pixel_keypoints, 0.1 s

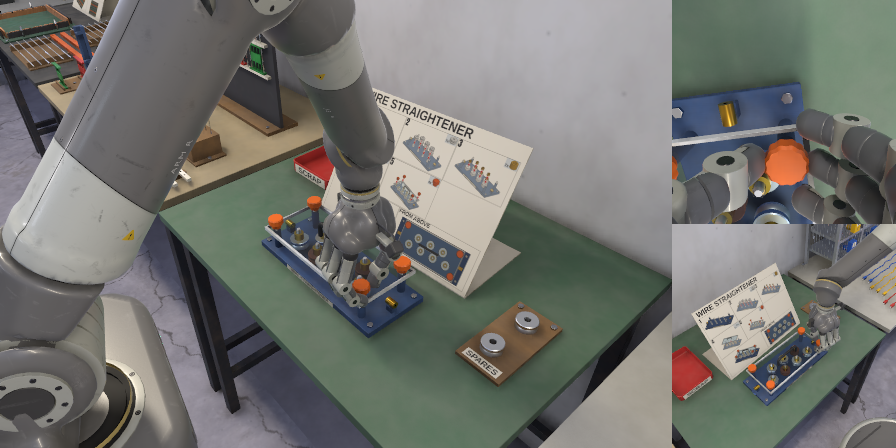R 44 101 916, 4 80 60, -88 31 -36, 27, tips 0 -24 176, 30 17 176, 0 26 178, -30 18 176. Base. Camera 725, -4 -80 -60

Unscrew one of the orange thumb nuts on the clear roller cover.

R523504500535581496512591504t500499500i500501500m500501500r500501500 B500500500
